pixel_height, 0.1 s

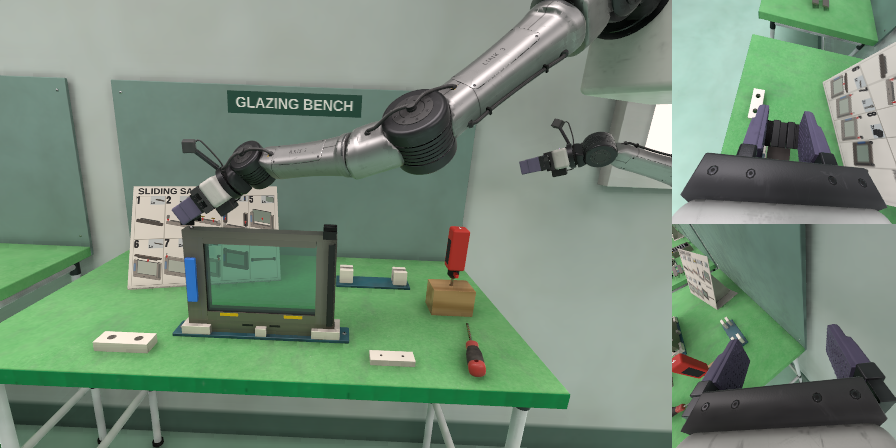R 579 89 1064, -76 34 55, 59 0 81, 94. L -299 177 707, -82 57 2, 2 -1 100, 36. Base. Camera 455, 1 26 96, 100 -4 0

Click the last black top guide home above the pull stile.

L187212275500501500464 B500500500
